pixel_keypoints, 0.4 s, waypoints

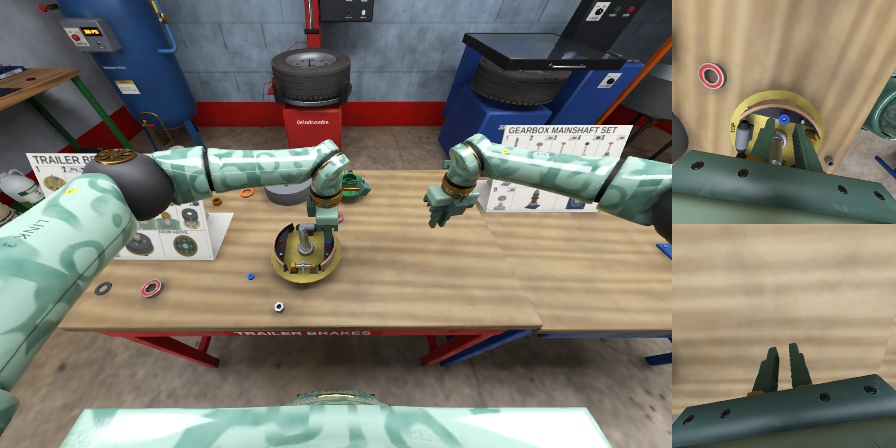R 282 -4 624, 0 64 77, 99 -12 10, 16. L -20 21 585, 0 64 77, 2 77 -64, 26. Base. Head 0 50. Camera 583, 0 -64 -77

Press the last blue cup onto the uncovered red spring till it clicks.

R617448499593497500605495500 L482453460485518461485494472 B500500500
